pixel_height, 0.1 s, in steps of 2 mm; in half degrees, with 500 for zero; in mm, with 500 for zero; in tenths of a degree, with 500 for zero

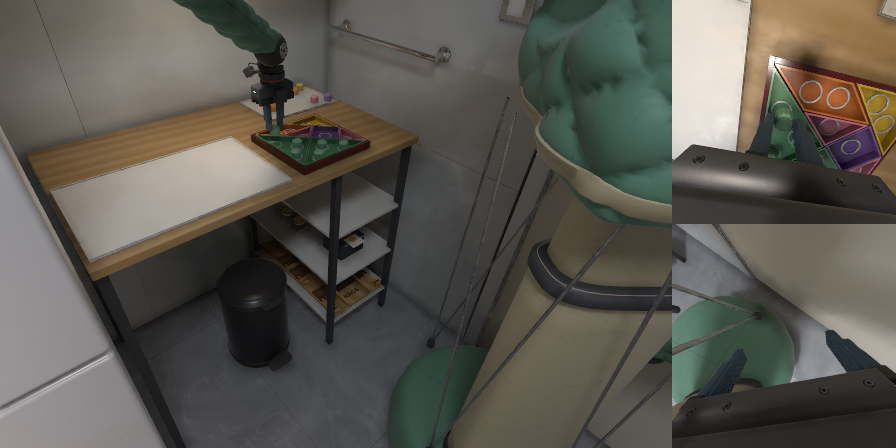R 765 956 634, -1 92 40, 100 1 -1, 110. L -159 482 1068, 0 100 0, 74 0 67, 27. Base. Camera 1405, 2 62 79, 100 -4 0

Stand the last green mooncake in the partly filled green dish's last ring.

R593359224500500500500 L274127458499500500499 B500500500
